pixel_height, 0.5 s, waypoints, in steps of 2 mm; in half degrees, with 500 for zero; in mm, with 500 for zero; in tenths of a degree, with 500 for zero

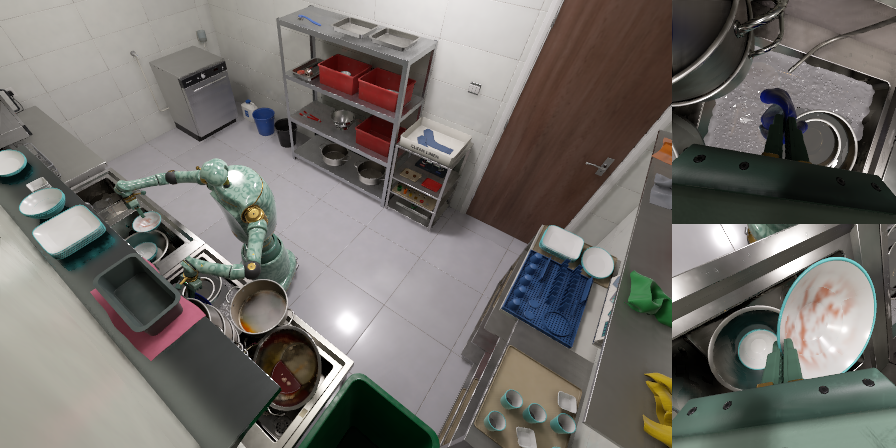R -1239 1586 1403, 29 91 -28, 56 -41 -72, 2. L -739 1535 808, -21 93 -29, -82 0 57, 6. Base. Camera 2499, 1 76 65, 100 -1 0

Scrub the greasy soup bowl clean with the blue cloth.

R147220455497506503498 L189288489514483504499 B500500500
